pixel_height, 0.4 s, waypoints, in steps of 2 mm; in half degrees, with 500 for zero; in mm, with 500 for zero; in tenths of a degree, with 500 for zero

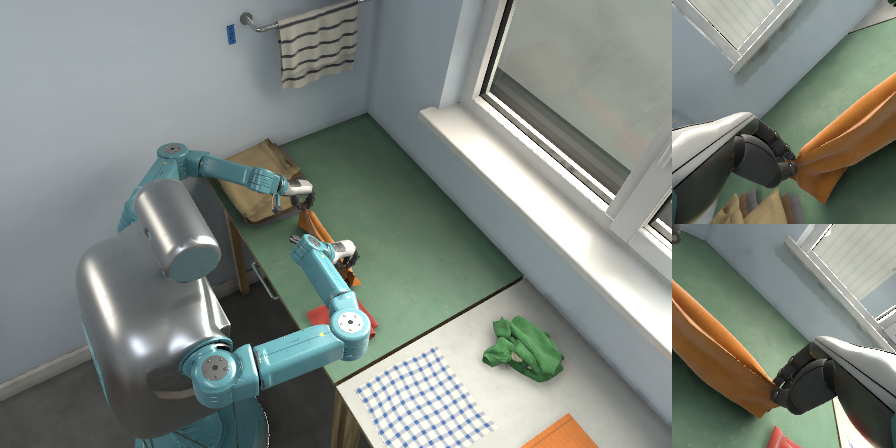R 68 1326 912, 13 99 9, 84 -16 51, 1, tips 15 37 123, 21 52 125, 4 53 124. L -55 1317 1125, 14 99 9, -84 16 -51, 0, tips 16 -40 123, 21 -54 124, 4 -54 124. Base. Camera 2218, 3 78 62, 100 -3 0

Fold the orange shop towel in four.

R333273431506500488499t502509497i500494498m500498500 L295216434507500489500t501492497i499504499m500502499
